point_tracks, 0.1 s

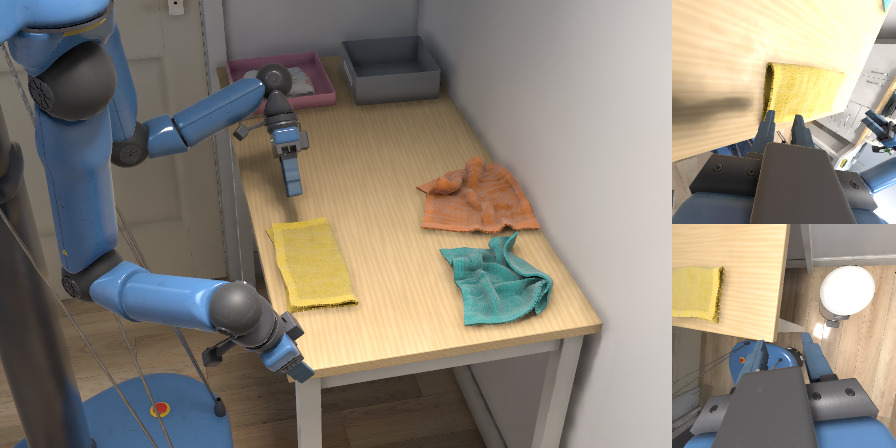R -65 218 1406, 33 45 83, 49 67 -56, 50. L -85 -70 1780, 18 98 1, 15 -1 -99, 26. Base. Camera 1093, 0 -80 -60
0: (264.7, 333.1, 1.306)
1: (284.8, 342.5, 1.425)
2: (304.8, 375.6, 1.386)
10: (282.3, 130.4, 1.778)
11: (294.2, 187.9, 1.757)
12: (291.9, 189.2, 1.803)
base: (0.000, 0.000, 0.000)

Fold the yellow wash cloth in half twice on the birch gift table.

0: (264.6, 333.1, 1.306)
1: (284.7, 342.5, 1.425)
2: (304.7, 375.5, 1.386)
10: (282.7, 131.7, 1.772)
11: (295.3, 189.4, 1.741)
12: (291.7, 190.6, 1.811)
